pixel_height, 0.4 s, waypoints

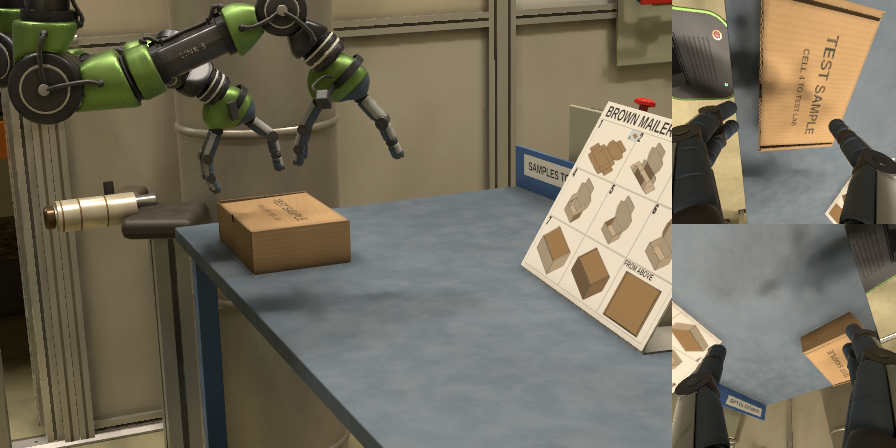R 5 310 1659, 9 97 22, -98 4 21, 126, tips 0 -75 145, 12 74 147, -12 74 147. L -170 385 1892, 20 98 6, 92 -21 34, 101, tips 0 60 146, 12 -59 147, -12 -59 147. Base. Camera 536, -1 25 97, 100 4 0

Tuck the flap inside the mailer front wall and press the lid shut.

R346150226t500500500i500500500m500500500 L237150182493495501509t500504500i500495500m500495500 B500500500
